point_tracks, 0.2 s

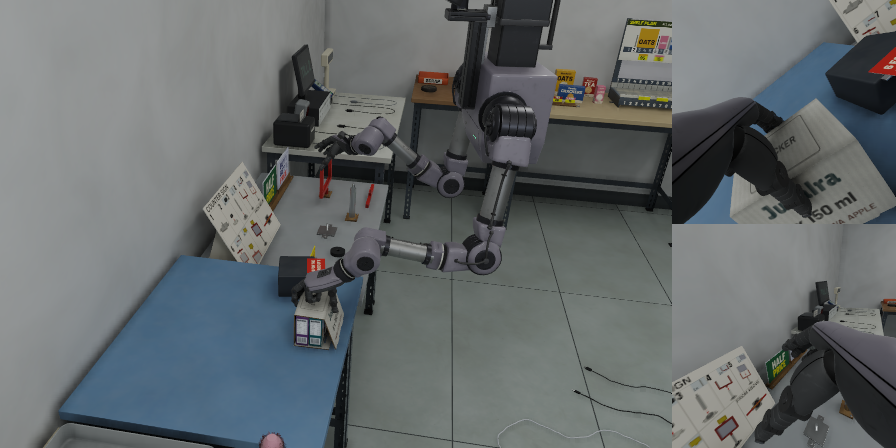R -53 -232 2071, -72 56 40, -10 -66 75, 96, tips 15 -12 123, 26 105 124, 5 106 125, -16 106 122, -40 102 103. L -58 219 1632, -17 86 48, 97 22 -4, 93, tips 14 10 124, 26 -102 125, 5 -94 126, -12 -41 57, -27 -39 52. Base. Camera 1865, 3 -88 -47
0: (344.8, 134.8, 2.022)
1: (321.1, 166.2, 2.027)
2: (318.5, 147.0, 2.114)
3: (0.015, -0.012, 0.123)
4: (0.026, 0.105, 0.124)
5: (0.005, 0.106, 0.125)
6: (-0.016, 0.106, 0.122)
7: (-0.040, 0.102, 0.103)
10: (320.9, 266.8, 1.574)
11: (333.8, 307.6, 1.629)
12: (293.8, 298.3, 1.634)
13: (0.014, 0.010, 0.124)
14: (0.026, -0.102, 0.125)
15: (0.005, -0.094, 0.126)
16: (-0.012, -0.041, 0.057)
17: (-0.027, -0.039, 0.052)
base: (0.000, 0.000, 0.000)

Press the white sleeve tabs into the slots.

0: (344.9, 134.8, 2.022)
1: (321.2, 166.2, 2.027)
2: (318.6, 147.0, 2.114)
10: (321.0, 267.1, 1.575)
11: (331.2, 307.1, 1.630)
12: (297.0, 299.2, 1.635)
13: (0.014, -0.002, 0.126)
14: (0.026, -0.096, 0.127)
15: (0.005, -0.087, 0.125)
16: (-0.012, -0.042, 0.056)
